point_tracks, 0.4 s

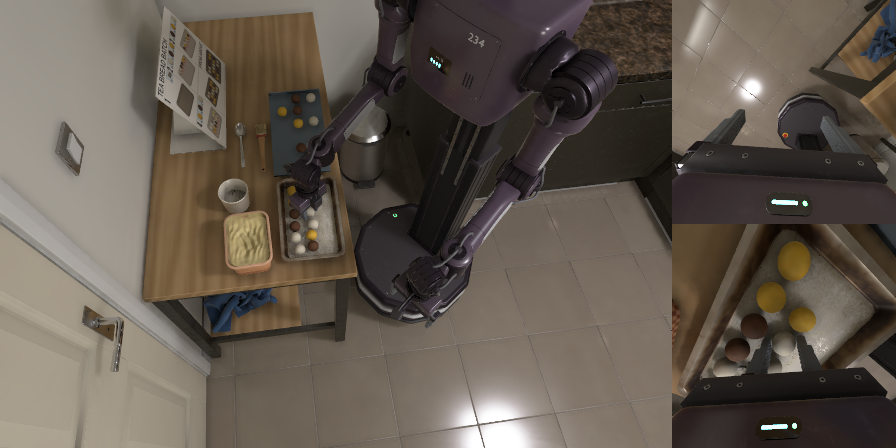R -83 -39 1391, 0 49 87, 68 -64 36, 37. L 195 213 1146, 0 49 87, -68 -64 36, 110. Base. Camera 2014, 1 -49 -87
0: (306.6, 189.5, 1.286)
1: (302.1, 216.4, 1.381)
2: (314.8, 205.0, 1.401)
10: (418.1, 288.9, 1.041)
11: (392.2, 288.1, 1.169)
12: (429.4, 323.7, 1.122)
base: (0.000, 0.000, 0.000)

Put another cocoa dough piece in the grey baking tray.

0: (306.6, 189.1, 1.286)
1: (302.1, 216.0, 1.381)
2: (314.8, 204.6, 1.402)
10: (418.1, 289.0, 1.041)
11: (392.2, 288.1, 1.169)
12: (429.4, 323.8, 1.123)
